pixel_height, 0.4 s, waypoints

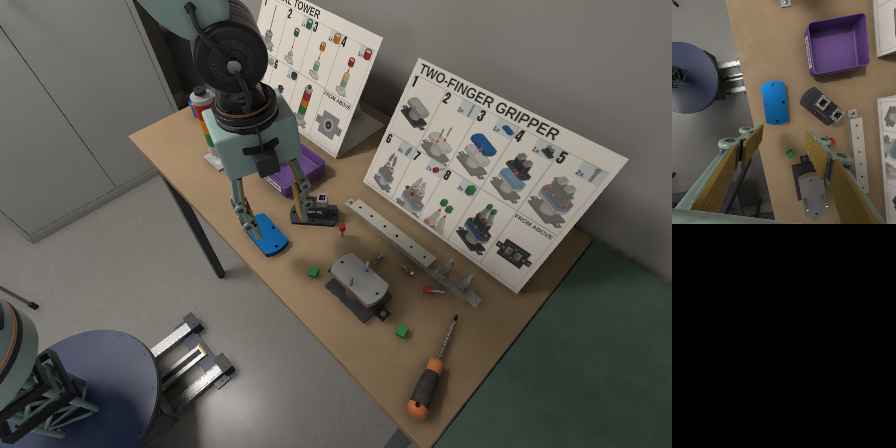R -119 569 440, 4 100 0, 91 -4 42, 81. Base. Camera 687, -1 80 60, 100 1 0

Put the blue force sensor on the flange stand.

R261218063500472505500 B500500500
